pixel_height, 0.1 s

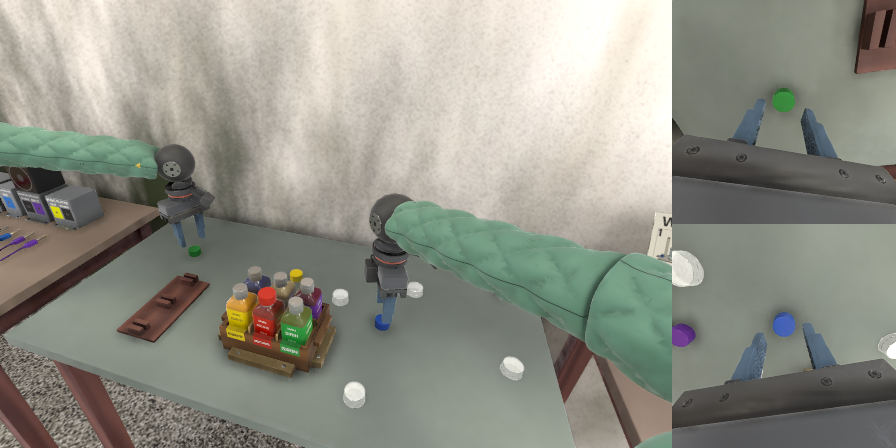R 108 505 530, 0 100 0, 6 0 -100, 46. L -374 504 780, 0 100 0, -62 0 -79, 46. Camera 556, 1 50 86, 100 -2 0

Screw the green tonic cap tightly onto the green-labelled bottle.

R382315027500500500500 L191237053
